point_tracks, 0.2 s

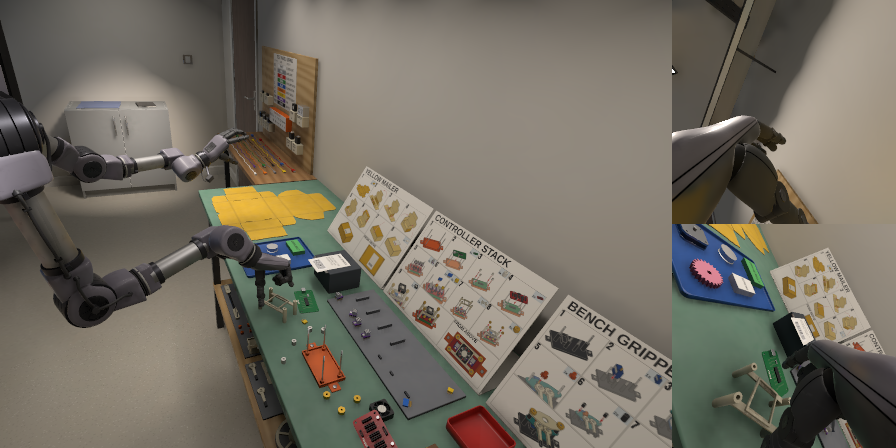R -160 190 1086, 22 94 25, 66 -33 68, 71, tips 15 -12 123, 26 105 125, 5 43 74, -11 40 66, -27 38 59. L -373 -291 1523, 60 -9 80, -41 82 40, 96, tips 15 12 123, 26 -105 124, 5 -106 125, -16 -106 122, -40 -102 103. Base. Camera 727, 7 -89 -44
0: (265.7, 251.4, 1.056)
1: (264.4, 299.1, 1.055)
2: (289.4, 284.2, 1.117)
3: (0.015, -0.012, 0.123)
4: (0.026, 0.105, 0.125)
5: (0.005, 0.043, 0.074)
6: (-0.011, 0.040, 0.066)
7: (-0.027, 0.038, 0.059)
10: (212.8, 146.2, 1.428)
11: (234.4, 161.3, 1.546)
12: (243.7, 134.7, 1.500)
13: (0.015, 0.012, 0.123)
14: (0.026, -0.105, 0.124)
15: (0.005, -0.106, 0.125)
16: (-0.016, -0.106, 0.122)
17: (-0.040, -0.102, 0.103)
base: (0.000, 0.000, 0.000)

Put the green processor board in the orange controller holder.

0: (267.8, 251.1, 1.057)
1: (267.4, 297.4, 1.062)
2: (288.8, 285.2, 1.113)
3: (0.015, 0.000, 0.124)
4: (0.025, 0.095, 0.126)
6: (-0.011, 0.041, 0.066)
